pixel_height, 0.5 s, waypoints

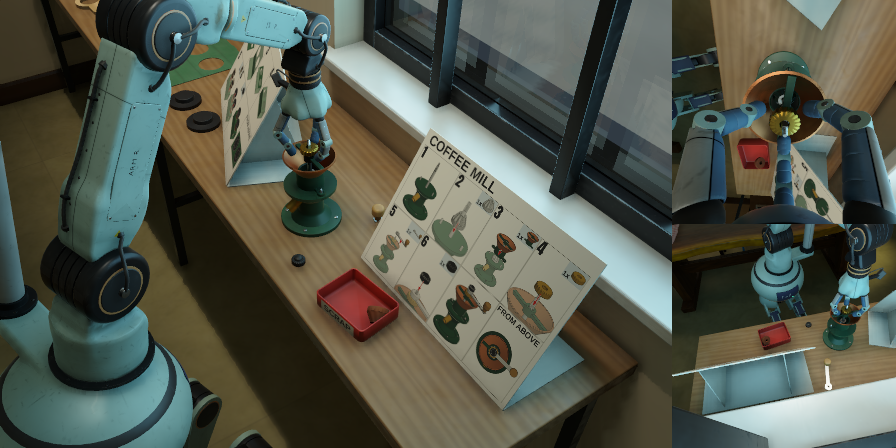R -59 803 1109, 1 100 1, 98 -1 19, 48, tips 0 -32 146, 28 16 146, -28 16 147. Camera 988, 0 67 74, 100 1 0

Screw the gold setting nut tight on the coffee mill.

R307146185499377500501t500499500i500500500m500500500
